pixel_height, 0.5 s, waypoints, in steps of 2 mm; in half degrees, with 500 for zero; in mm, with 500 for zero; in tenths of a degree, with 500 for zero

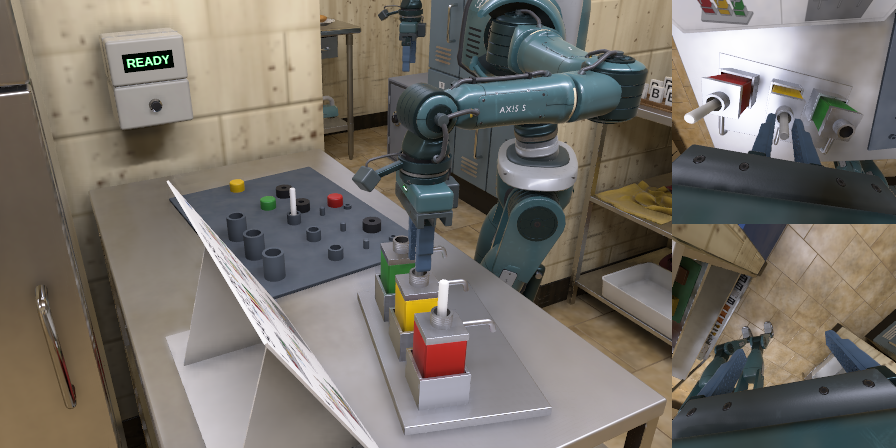R 208 387 1826, 0 100 0, 25 0 97, 110. L 107 426 741, 0 100 0, -16 0 99, 24. Base. Camera 1475, -1 45 89, 100 2 0

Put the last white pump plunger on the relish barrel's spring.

R408062544 L411219548500500500506 B500500500
